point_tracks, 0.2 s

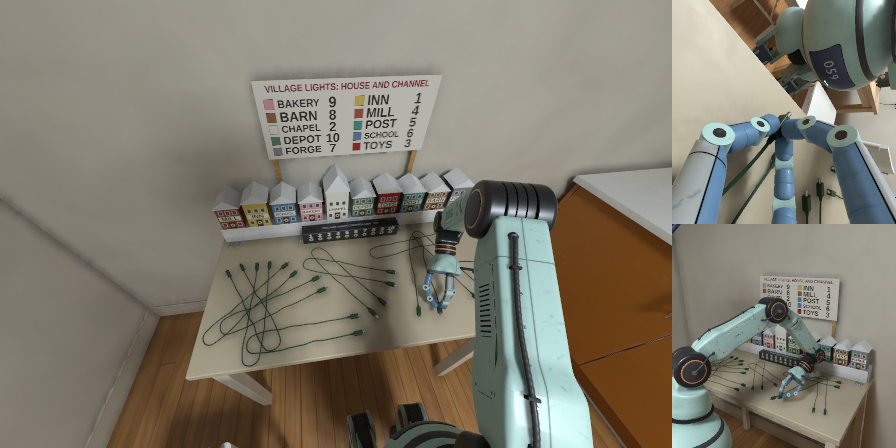R 316 241 677, -17 97 -17, -86 -23 -45, 6, tips 0 -14 146, 6 3 143, -12 7 146. Base. Camera 1503, 0 -70 -71
0: (443.1, 263.1, 0.697)
1: (442.5, 303.2, 0.683)
2: (436.8, 302.6, 0.671)
3: (0.000, -0.014, 0.146)
4: (0.006, 0.003, 0.143)
5: (-0.012, 0.007, 0.146)
base: (0.000, 0.000, 0.000)

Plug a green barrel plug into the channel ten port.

0: (441.1, 266.6, 0.710)
1: (439.7, 305.9, 0.695)
2: (435.5, 305.5, 0.686)
3: (0.000, -0.008, 0.144)
4: (0.005, 0.003, 0.143)
5: (-0.007, 0.000, 0.143)
